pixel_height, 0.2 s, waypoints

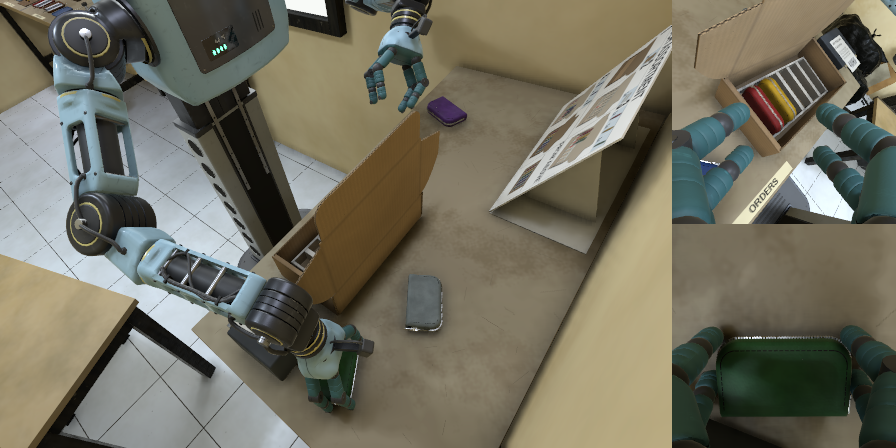R -87 636 193, 23 97 -5, -20 0 -98, 84, tips 19 -52 133, 19 49 134, -19 58 132, -19 -58 132. L 44 437 650, -27 58 -77, -86 -50 -8, 46, tips 19 30 131, 19 -32 131, -19 -32 131, -19 31 131. Base. Camera 659, -12 78 62, 99 16 0

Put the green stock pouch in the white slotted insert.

R342369027500500500499t500500500i500500500m500491502r500509502 L375118226504495512493t500498500i500503500m500503500r500497500 B500500500
